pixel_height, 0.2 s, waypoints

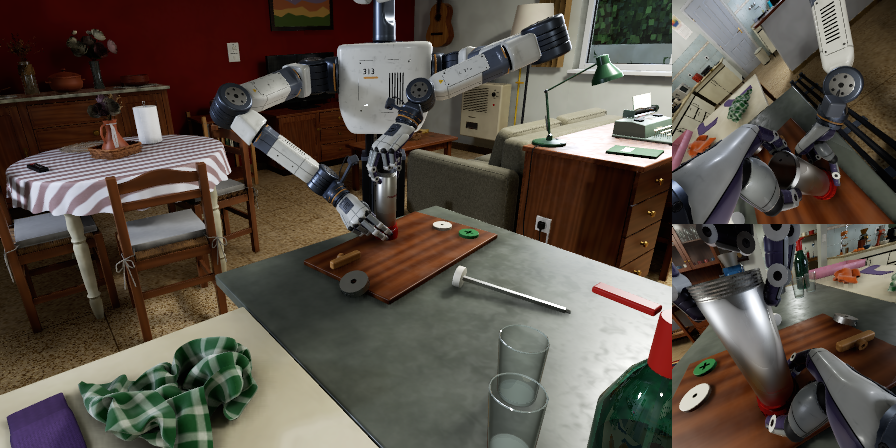R 111 484 1148, 74 67 6, 9 0 -100, 57, tips 15 11 124, 24 83 125, 7 83 126, -10 43 56, -22 41 51. L 117 334 1149, 1 100 1, 84 -1 55, 46, tips 15 -14 124, 24 -75 125, 6 -75 125, -9 -41 58, -21 -41 53. Base. Camera 519, -1 37 93, 100 4 0

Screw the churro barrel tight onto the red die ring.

R382228036500500499486t503543488i498476496m499477494r500500500l501500501 L385175185501530501486t499473494i498513497m500514497r499499499l500499498 B500500500
